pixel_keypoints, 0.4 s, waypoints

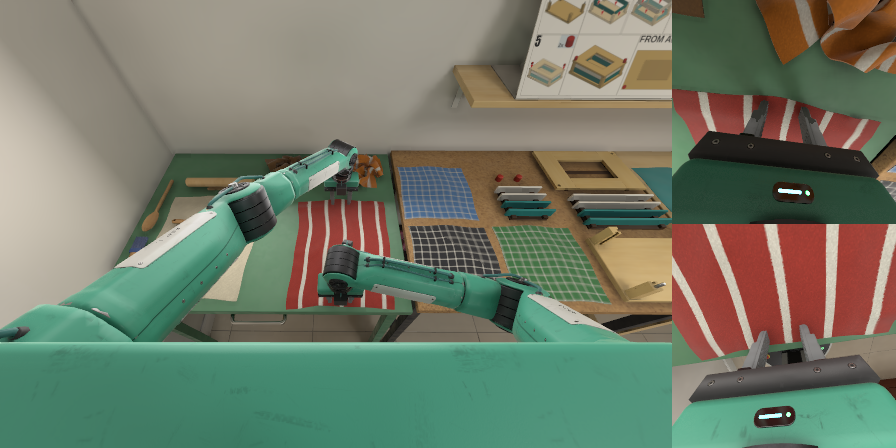R 11 207 720, 0 57 82, 100 1 -1, 46. L 17 -84 925, 0 58 82, 100 0 0, 46. Base. Head 0 55. Camera 1506, 0 -57 -82

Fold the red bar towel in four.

R504586506 L504429503513465502495465502 B500500500
